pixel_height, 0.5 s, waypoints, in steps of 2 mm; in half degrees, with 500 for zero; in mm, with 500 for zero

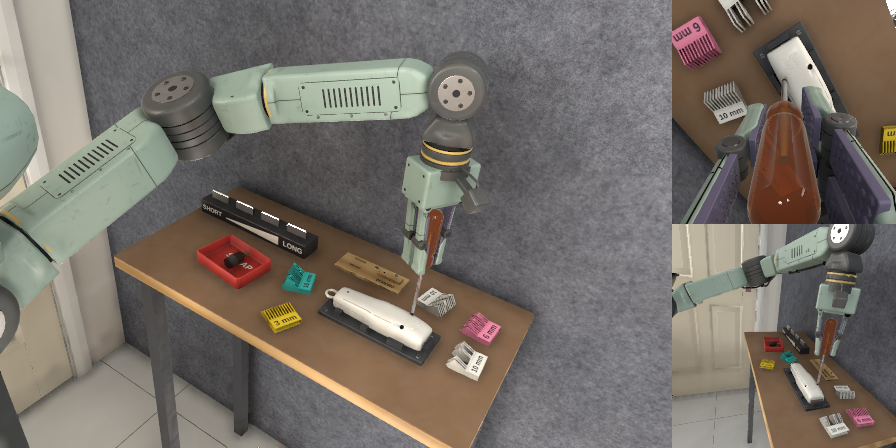R 170 450 632, 1 100 -3, -90 0 -44, 25. Camera 1406, 5 55 84, 100 -9 0

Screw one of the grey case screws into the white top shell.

R425253478499368500491
